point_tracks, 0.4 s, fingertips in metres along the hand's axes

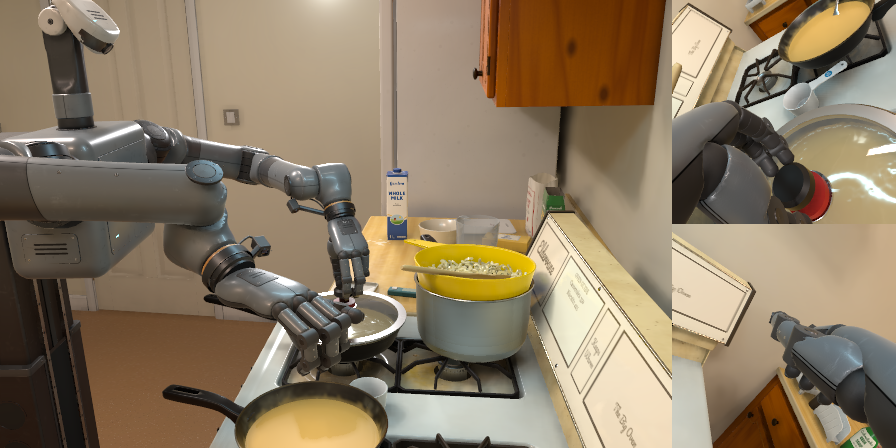R -30 164 672, 33 94 -1, 67 -25 -70, 0, tips 66 95 79, 27 81 104, 6 85 110, -16 79 105. L 18 125 1192, 3 96 29, -35 -26 90, 45, tips 17 -16 124, 26 -78 124, 6 -78 124, -13 -40 66. Base. Camera 1507, -3 -96 -28
0: (273.6, 267.9, 0.673)
1: (303.2, 368.5, 0.679)
2: (314.5, 367.1, 0.665)
3 thumb: (0.066, 0.095, 0.079)
4 index: (0.027, 0.081, 0.104)
5 middle: (0.006, 0.085, 0.110)
6 ring: (-0.016, 0.079, 0.105)
10: (342.2, 228.2, 1.158)
11: (338.3, 279.5, 1.221)
12: (349.9, 290.9, 1.163)
13 thumb: (0.017, -0.016, 0.124)
14 index: (0.026, -0.078, 0.124)
15 middle: (0.006, -0.078, 0.124)
16 ring: (-0.013, -0.040, 0.066)
base: (0.000, 0.000, 0.000)

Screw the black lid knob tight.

0: (274.0, 268.2, 0.673)
1: (303.6, 368.8, 0.679)
2: (314.9, 367.5, 0.665)
10: (341.7, 228.3, 1.158)
11: (328.7, 283.6, 1.203)
12: (358.7, 287.2, 1.180)
13 thumb: (0.016, -0.016, 0.124)
15 middle: (0.006, -0.077, 0.124)
16 ring: (-0.013, -0.040, 0.067)
